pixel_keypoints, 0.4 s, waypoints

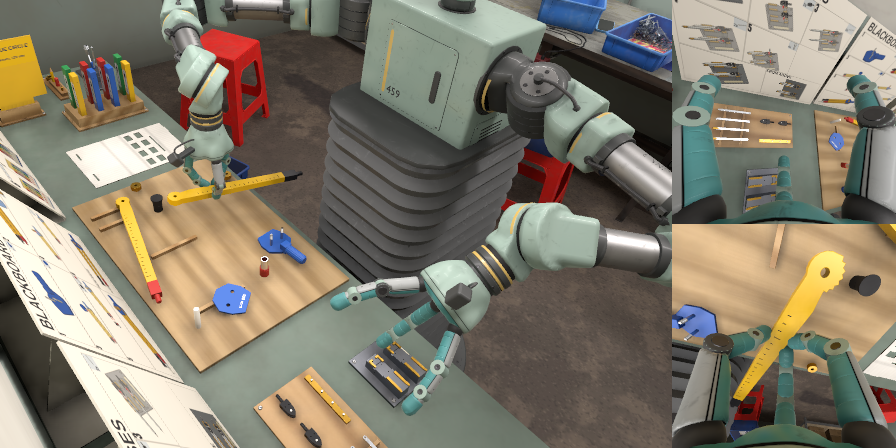R -257 -79 1092, -10 74 66, -49 -62 62, 16, tips 0 -25 147, 8 9 143, -9 8 143. L 54 154 658, -80 59 8, -58 -74 -33, 142, tips 0 82 147, 71 -41 147, -71 -41 147. Base. Camera 1586, 10 -74 -67

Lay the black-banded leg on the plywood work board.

R390372499398447508388443490t500519492i505489499m496488498 L621599500 B500500500
